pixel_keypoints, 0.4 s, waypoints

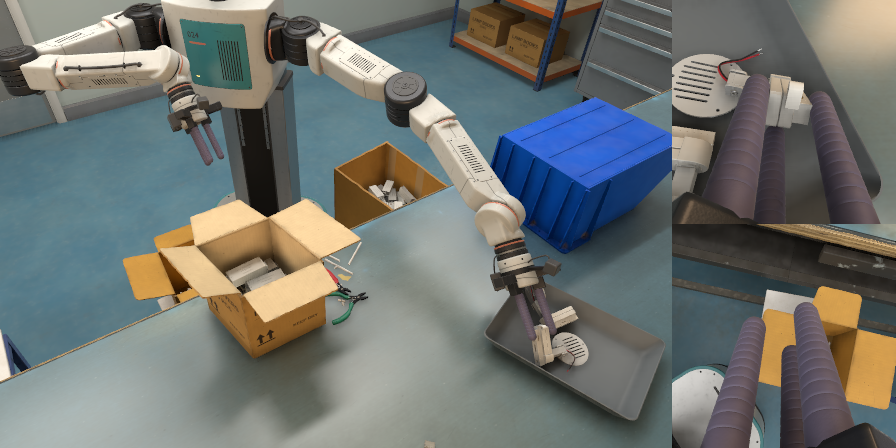R -310 -165 1263, 42 90 10, -10 16 -98, 27. L 407 217 1015, 26 95 -20, -76 7 -64, 35. Camera 905, -1 -74 -67

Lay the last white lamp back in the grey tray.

R355335500 L680572499691665494708653504
